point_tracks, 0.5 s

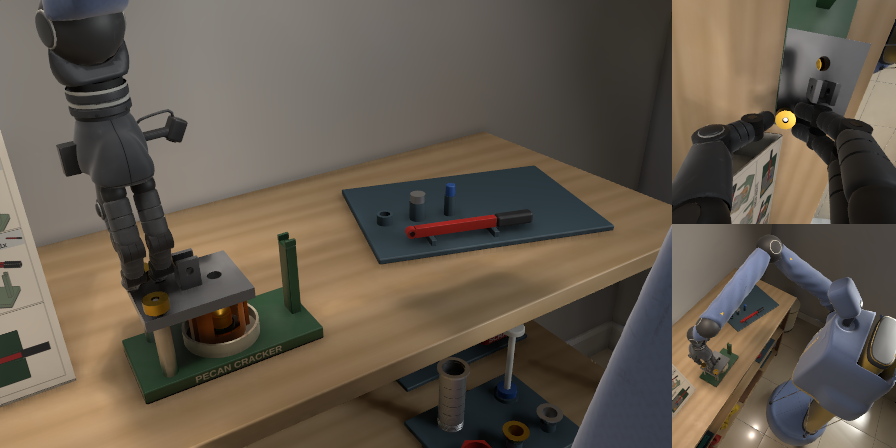R -227 44 715, 5 88 46, 57 36 -74, 24, tips 0 -24 175, 15 23 178, -15 22 177. Camera 481, -4 -89 -46
0: (113.1, 163.4, 0.659)
1: (129.1, 253.8, 0.731)
2: (141.8, 269.3, 0.699)
3: (0.000, -0.024, 0.175)
4: (0.015, 0.023, 0.178)
5: (-0.015, 0.022, 0.177)

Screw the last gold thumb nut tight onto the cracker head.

0: (112.7, 162.7, 0.659)
1: (128.1, 253.1, 0.731)
2: (141.7, 269.1, 0.698)
3: (0.000, -0.023, 0.176)
4: (0.015, 0.022, 0.178)
5: (-0.015, 0.021, 0.178)
